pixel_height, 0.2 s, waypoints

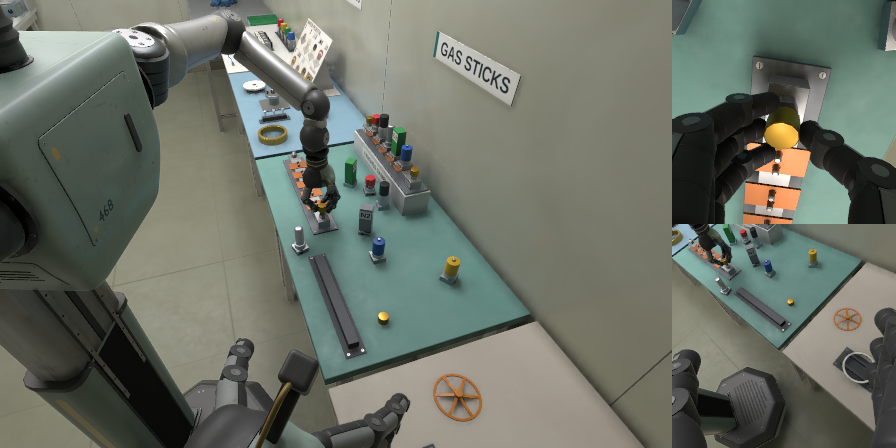R -23 336 153, 28 58 77, 90 13 -42, 126, tips 0 -75 145, 23 74 147, 0 74 147, -23 74 147. L -46 721 891, 5 100 1, -93 5 -37, 22, tips 0 19 145, 23 -12 145, 0 -20 147, -23 -13 146. Base. Camera 798, 0 67 75, 100 0 0

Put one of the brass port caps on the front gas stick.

R311389462500500500500 L321206071500500500484t500495499i500499501m500510497r500500500 B500500500
